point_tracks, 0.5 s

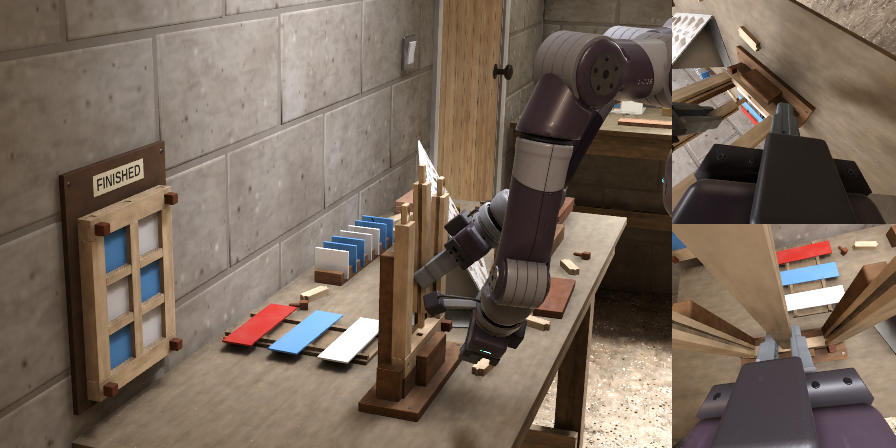R 143 80 1654, -69 56 46, 38 -26 89, 21. L 194 186 1518, -17 51 84, -26 80 -54, 0. Base. Camera 710, 1 -96 -27
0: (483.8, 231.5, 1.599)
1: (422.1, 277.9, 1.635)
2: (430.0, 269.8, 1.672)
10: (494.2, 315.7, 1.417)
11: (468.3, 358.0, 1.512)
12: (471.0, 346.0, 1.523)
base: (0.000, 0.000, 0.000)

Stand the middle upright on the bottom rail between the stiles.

0: (483.6, 239.5, 1.606)
1: (423.5, 283.4, 1.651)
2: (427.3, 279.5, 1.669)
